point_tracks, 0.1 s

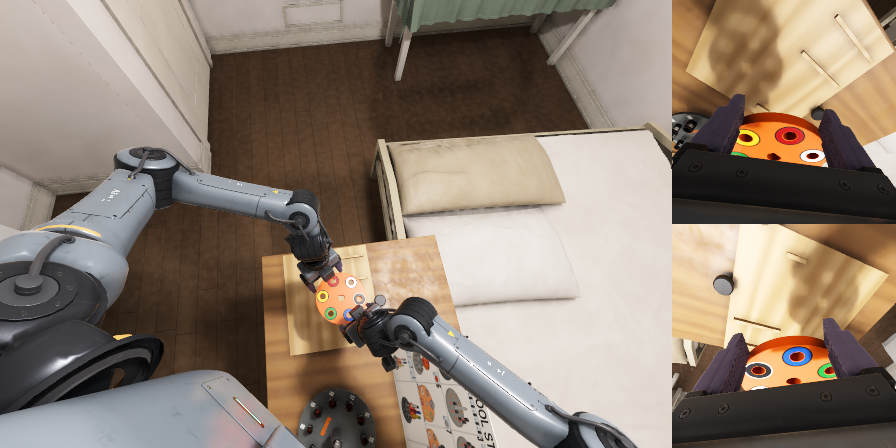R 58 253 771, -14 19 97, -78 58 -23, 81. L -31 149 809, 14 51 85, 78 -58 23, 81. Base. Camera 1013, 0 -36 -93
0: (368.2, 325.3, 0.654)
1: (371.1, 305.9, 0.782)
2: (341.9, 330.9, 0.760)
10: (315.8, 258.6, 0.708)
11: (338.1, 265.0, 0.821)
12: (309.6, 287.7, 0.798)
base: (0.000, 0.000, 0.000)

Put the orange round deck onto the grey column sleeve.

0: (371.7, 342.1, 0.638)
1: (369.3, 317.4, 0.767)
2: (344.2, 347.7, 0.740)
10: (312.6, 286.0, 0.682)
11: (336.3, 286.9, 0.796)
12: (310.8, 314.8, 0.770)
